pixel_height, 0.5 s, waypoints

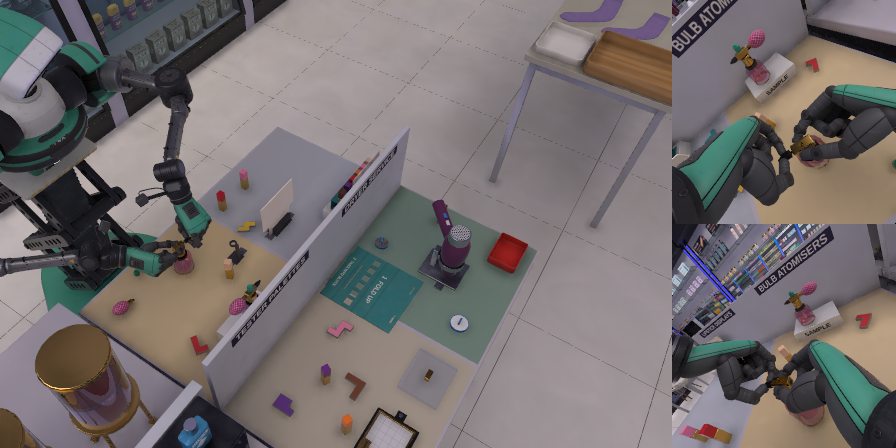R -391 1296 959, 64 31 70, 74 2 -68, 1, tips 15 36 124, 16 59 125, 7 45 63, -10 43 56, -22 42 51. L -366 1310 988, -19 98 5, -73 -17 66, 0, tips 17 -36 105, 19 -55 107, 6 -44 63, -10 -43 56, -22 -42 51. Base. Camera 1397, 3 78 63, 100 -3 0

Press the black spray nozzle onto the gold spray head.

R178244100500500500499t505538479i507465479m500499500r500499500l501499500 L186242089502495497501t504480488i505519486m500500501r500500500l500500500
